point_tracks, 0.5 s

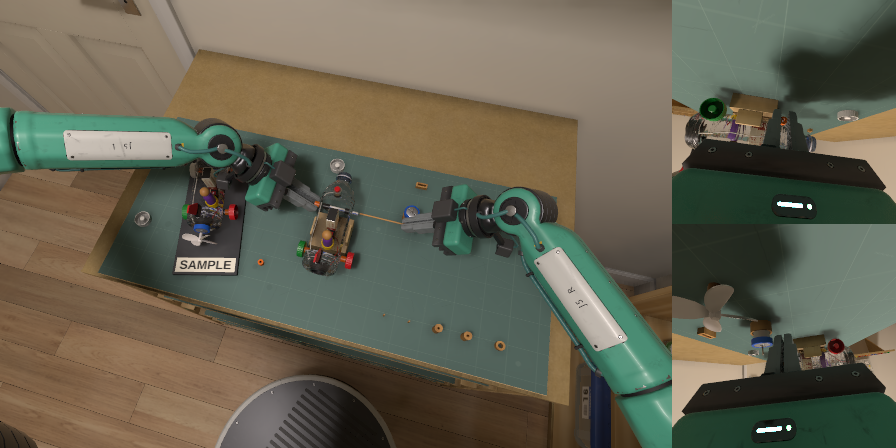R 139 2 703, -67 9 74, -26 90 -35, 2. L -48 -43 725, 70 43 57, 26 -90 36, 9. Base. Camera 700, -3 -38 -93
0: (468.1, 217.5, 0.615)
1: (409.7, 219.0, 0.707)
2: (407.5, 229.4, 0.699)
10: (259.8, 169.4, 0.656)
11: (312.2, 194.5, 0.730)
12: (308.0, 207.7, 0.720)
base: (0.000, 0.000, 0.000)

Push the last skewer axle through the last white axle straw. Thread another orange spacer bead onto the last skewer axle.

0: (462.4, 215.9, 0.616)
1: (404.9, 218.6, 0.708)
2: (402.9, 228.1, 0.701)
10: (262.8, 170.7, 0.656)
11: (314.3, 197.6, 0.728)
12: (311.4, 206.7, 0.721)
